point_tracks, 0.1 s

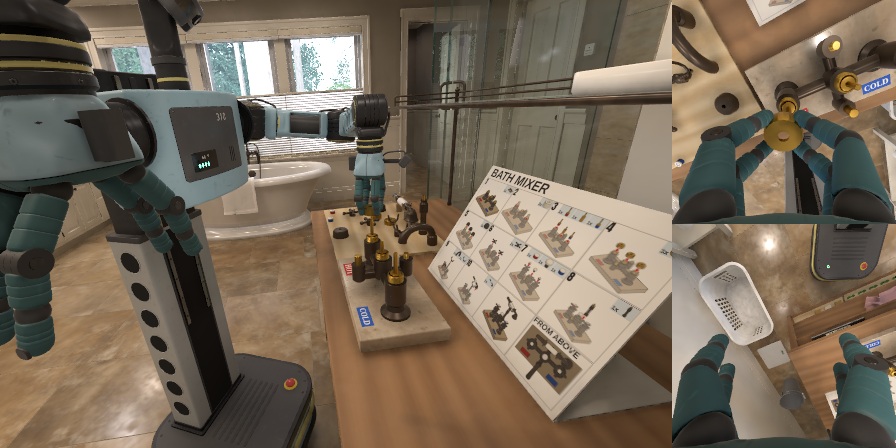R -179 41 242, 7 93 36, 29 -36 89, 112, tips 19 -66 131, 19 66 131, -19 66 131, -19 -66 131. L 84 -39 726, 6 93 37, -31 37 -88, 19, tips 19 17 130, 19 -18 131, -19 -18 131, -19 17 130. Base. Camera 416, -7 -93 -36
0: (53.1, 117.0, 0.199)
1: (11.9, 329.3, 0.184)
2: (175.3, 240.3, 0.301)
3: (0.019, -0.066, 0.131)
4: (0.019, 0.066, 0.131)
5: (-0.019, 0.066, 0.131)
6: (-0.019, -0.066, 0.131)
10: (369.0, 156.7, 0.682)
11: (368.1, 209.4, 0.709)
12: (371.4, 204.2, 0.743)
13: (0.019, 0.017, 0.130)
14: (0.019, -0.018, 0.131)
15: (-0.019, -0.018, 0.131)
16: (-0.019, 0.017, 0.130)
base: (0.000, 0.000, 0.000)

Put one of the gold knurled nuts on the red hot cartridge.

0: (53.6, 116.1, 0.200)
1: (12.4, 327.7, 0.185)
2: (175.3, 239.5, 0.301)
10: (369.2, 157.8, 0.676)
11: (369.2, 210.0, 0.708)
12: (371.3, 206.7, 0.730)
13: (0.018, 0.008, 0.126)
14: (0.019, -0.003, 0.125)
15: (-0.019, -0.001, 0.124)
16: (-0.019, 0.002, 0.124)
